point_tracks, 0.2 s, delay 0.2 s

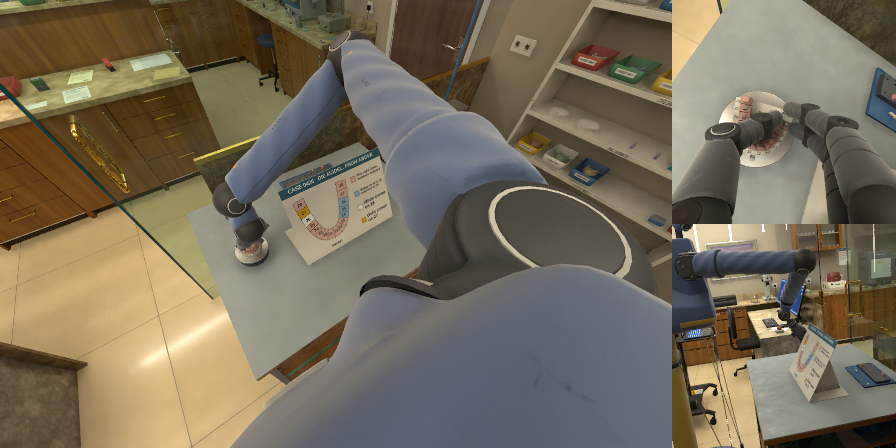R -307 41 930, -29 11 95, 59 -76 27, 3, tips 0 -13 176, 15 8 177, -15 16 178. Base. Head -45 52. Camera 1732, 0 -61 -79
0: (249.8, 231.7, 0.816)
1: (248.7, 236.8, 0.927)
2: (252.9, 232.0, 0.933)
3: (0.000, -0.013, 0.176)
4: (0.015, 0.008, 0.177)
5: (-0.015, 0.016, 0.178)
base: (0.000, 0.000, 0.000)
head: (-0.787, 0.906)

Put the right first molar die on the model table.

0: (250.2, 232.4, 0.819)
1: (249.3, 237.2, 0.930)
2: (253.0, 232.9, 0.936)
3: (0.000, -0.010, 0.176)
5: (-0.015, 0.010, 0.176)
